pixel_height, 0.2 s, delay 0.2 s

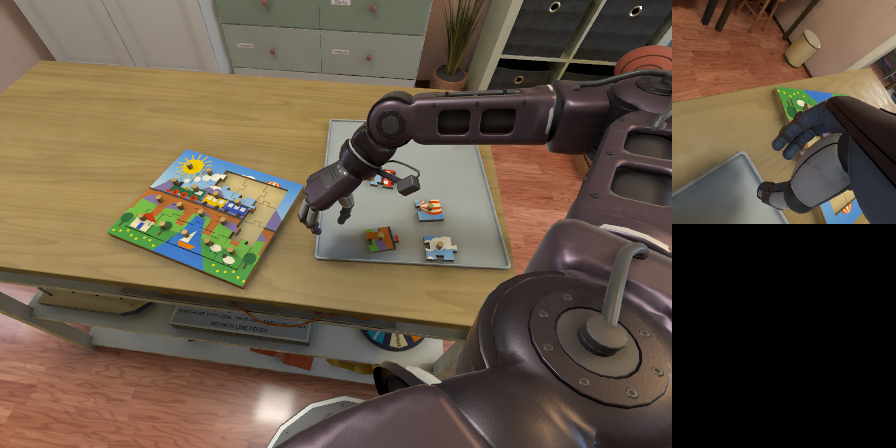R -13 451 319, -1 100 1, -94 0 -33, 30, tips 13 18 105, 20 61 105, 5 61 106, -8 34 55, -18 33 50. Base. Head -34 55. Camera 532, 0 82 57, 100 0 0

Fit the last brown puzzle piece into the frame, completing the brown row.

R378221068499531499501t500500499i500500500m500500500r500500500l500500500 B500500500
